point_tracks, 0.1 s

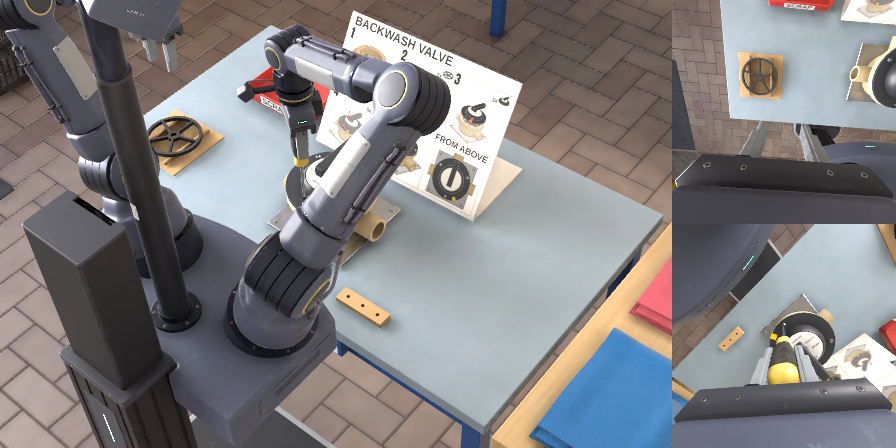R -66 -145 1894, 5 68 73, -23 -70 67, 29. L -344 -326 2019, 5 68 73, 76 45 -47, 46. Base. Camera 1540, -5 -68 -73
0: (294.4, 95.2, 1.806)
1: (302.5, 153.7, 1.877)
2: (297.0, 136.6, 1.910)
10: (150.2, 7.9, 1.931)
11: (172.8, 64.9, 2.003)
12: (150.1, 52.4, 2.034)
base: (0.000, 0.000, 0.000)

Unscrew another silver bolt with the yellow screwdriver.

0: (294.6, 95.2, 1.805)
1: (298.2, 148.8, 1.886)
2: (301.7, 141.7, 1.899)
10: (150.3, 8.0, 1.931)
11: (172.9, 64.9, 2.003)
12: (150.1, 52.5, 2.034)
base: (0.000, 0.000, 0.001)
